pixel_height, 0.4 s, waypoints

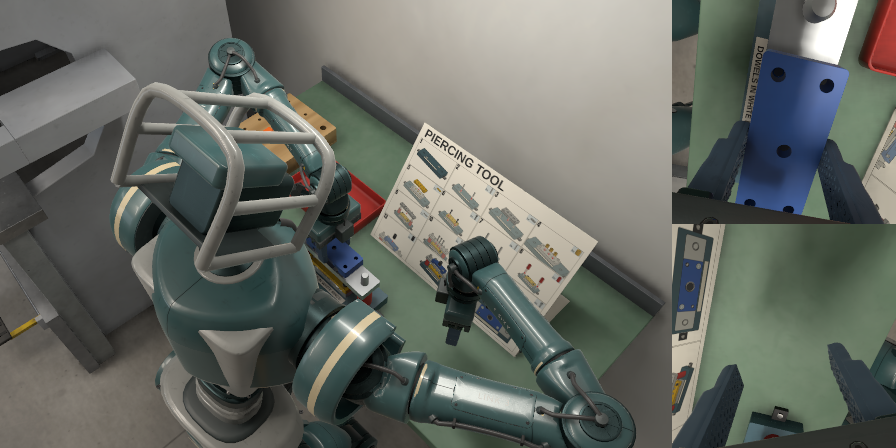R 198 1008 527, 1 100 0, -31 0 -95, 66. L -28 1037 715, 0 100 1, 74 -1 67, 52. Base. Camera 1160, -2 80 60, 100 2 0

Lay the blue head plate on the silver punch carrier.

R455321152 L333249115500500500490 B500500500
